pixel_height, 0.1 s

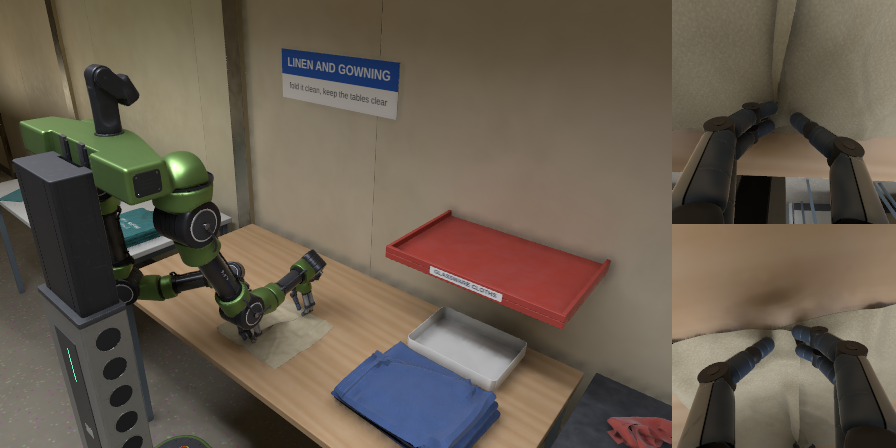R -113 1088 1558, 3 100 0, 68 -2 -73, 20, tips 0 -19 145, 12 17 147, -12 19 146. L -277 1079 1380, 0 100 0, 73 0 -68, 14, tips 0 15 146, 12 -15 147, -12 -17 147. Base. Camera 1107, 1 43 90, 100 -1 0

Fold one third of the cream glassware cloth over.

R301307019500500500492t500504501i500495500m500496501 L249335028500500500490t500494500i500506500m500505500
